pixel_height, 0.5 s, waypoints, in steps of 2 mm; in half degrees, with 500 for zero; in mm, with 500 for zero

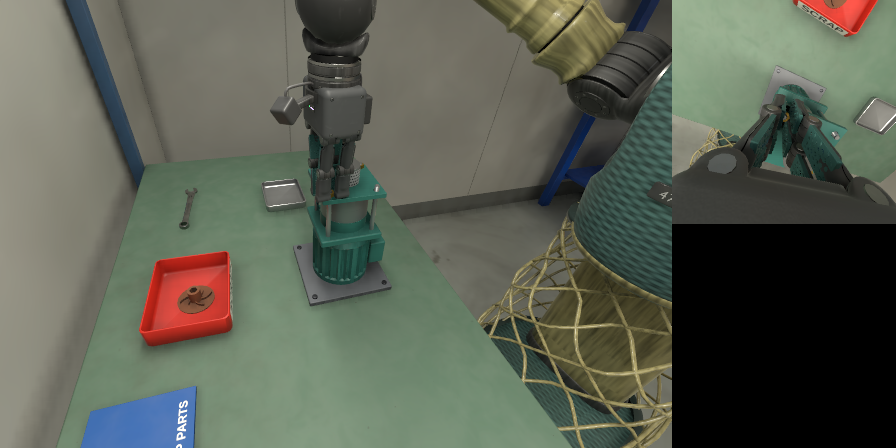R 3 251 417, 0 100 0, -40 0 92, 8. Camera 1234, 3 61 79, 100 -5 0

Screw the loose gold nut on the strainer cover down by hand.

R329184492500587501492
